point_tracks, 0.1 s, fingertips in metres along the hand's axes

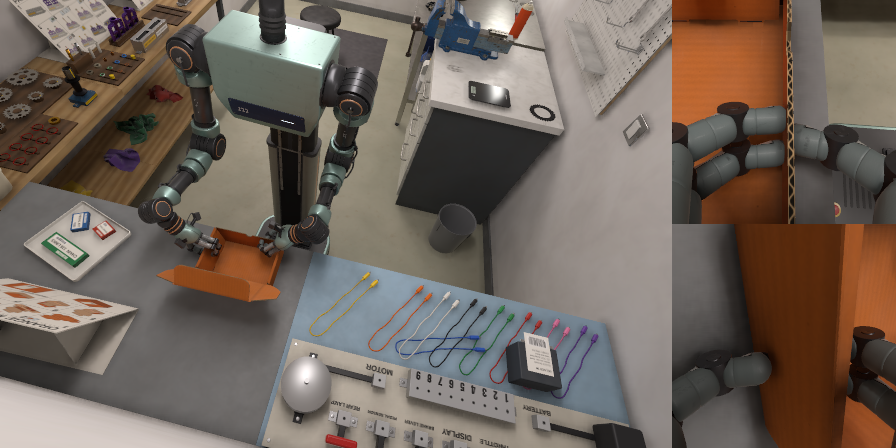R -421 100 1139, 46 59 66, 86 -12 -49, 21, tips 0 -16 125, 12 22 130, -12 22 130. L -252 65 1159, -80 20 57, 22 -78 59, 0, tips 0 10 129, 12 -5 130, -12 -5 130. Base. Camera 1914, 10 -55 -83
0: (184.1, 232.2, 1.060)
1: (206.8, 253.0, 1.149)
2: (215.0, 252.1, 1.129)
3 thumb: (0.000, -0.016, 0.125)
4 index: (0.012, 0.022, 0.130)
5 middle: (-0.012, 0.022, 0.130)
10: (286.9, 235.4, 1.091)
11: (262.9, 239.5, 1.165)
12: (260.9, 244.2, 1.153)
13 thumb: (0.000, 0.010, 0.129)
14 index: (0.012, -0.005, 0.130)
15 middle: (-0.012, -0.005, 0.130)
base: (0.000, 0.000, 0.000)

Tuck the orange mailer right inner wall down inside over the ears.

0: (184.3, 233.2, 1.065)
1: (208.5, 253.6, 1.151)
2: (213.7, 253.0, 1.138)
3 thumb: (0.000, -0.008, 0.124)
4 index: (0.012, 0.005, 0.121)
5 middle: (-0.012, 0.007, 0.122)
10: (286.9, 235.6, 1.091)
11: (263.1, 239.5, 1.165)
12: (261.0, 244.2, 1.154)
13 thumb: (0.000, -0.006, 0.118)
14 index: (0.012, 0.008, 0.122)
15 middle: (-0.012, 0.008, 0.122)
base: (0.000, 0.000, 0.001)
